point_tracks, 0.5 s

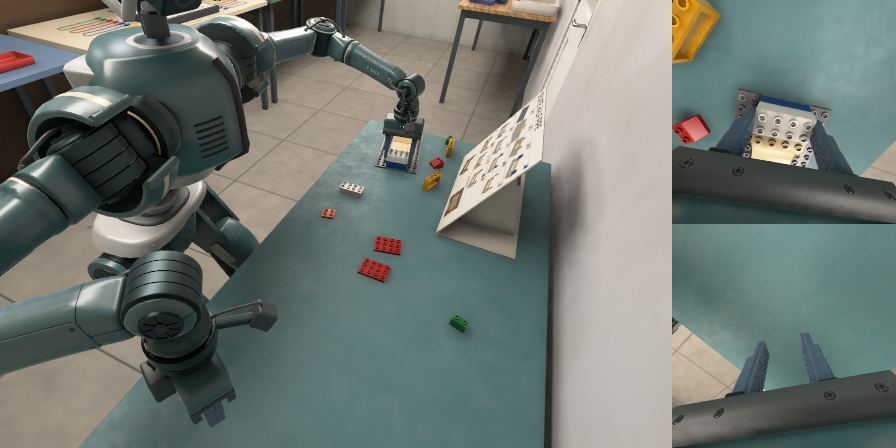R -161 218 467, -5 75 66, 61 54 -57, 39. L 189 -209 1140, -5 74 67, -97 -20 15, 62. Base. Camera 632, 5 -75 -66
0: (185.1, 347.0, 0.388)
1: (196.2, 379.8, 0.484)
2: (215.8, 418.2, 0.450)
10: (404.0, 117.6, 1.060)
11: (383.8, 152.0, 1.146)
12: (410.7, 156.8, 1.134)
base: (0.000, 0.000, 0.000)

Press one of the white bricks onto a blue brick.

0: (185.8, 346.6, 0.389)
1: (196.7, 379.4, 0.485)
2: (216.3, 417.8, 0.451)
10: (404.6, 117.3, 1.062)
11: (385.7, 151.9, 1.147)
12: (409.4, 156.2, 1.136)
